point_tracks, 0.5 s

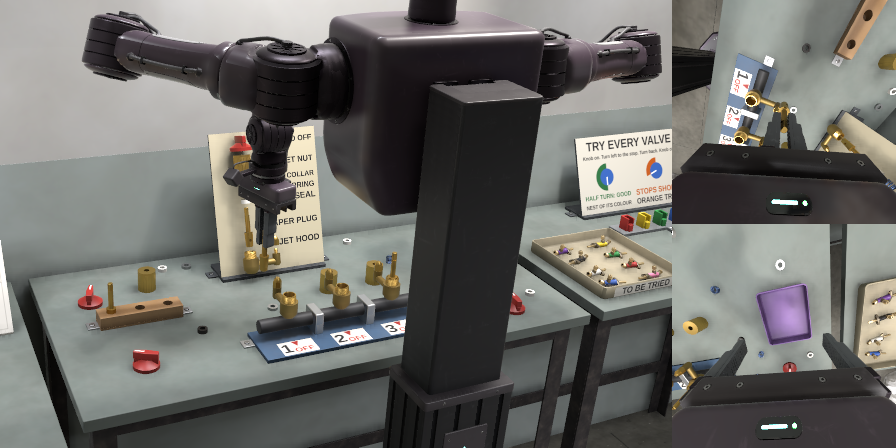R 311 -55 1998, -6 92 39, 94 -8 34, 110. L -132 28 1717, -7 92 40, -69 -33 65, 9. Base. Camera 896, 6 -92 -40
0: (485.3, 145.0, 1.950)
1: (451.6, 199.9, 1.976)
2: (504.6, 195.4, 2.020)
10: (266.6, 177.8, 1.669)
11: (259.3, 235.4, 1.726)
12: (269.2, 240.7, 1.707)
base: (0.000, 0.000, 0.000)

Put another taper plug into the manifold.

0: (485.4, 145.3, 1.951)
1: (451.7, 200.1, 1.976)
2: (504.7, 195.6, 2.020)
10: (331.5, 182.3, 1.675)
11: (323.2, 240.5, 1.728)
12: (331.8, 243.6, 1.718)
